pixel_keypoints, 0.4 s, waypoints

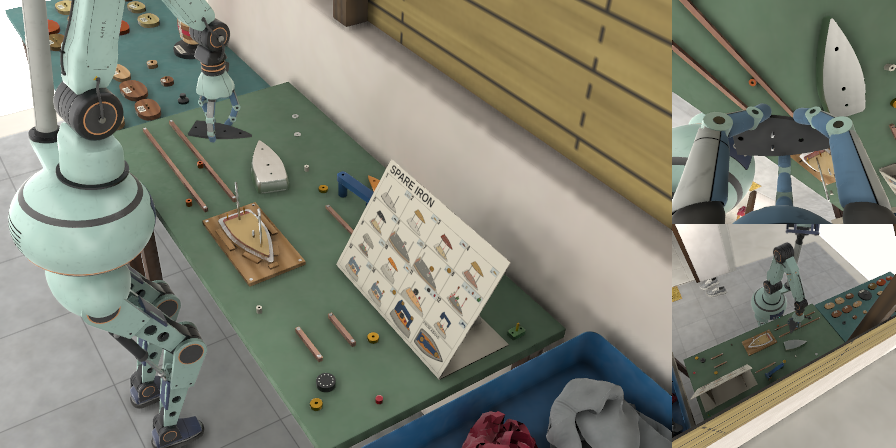R -301 -260 2056, 0 78 63, 78 40 -49, 58, tips 0 -25 147, 15 13 148, -56 33 147. Base. Camera 1246, 0 -78 -63

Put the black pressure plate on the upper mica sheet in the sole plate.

R403321436403377440411396436t500506498i488505496m526484499
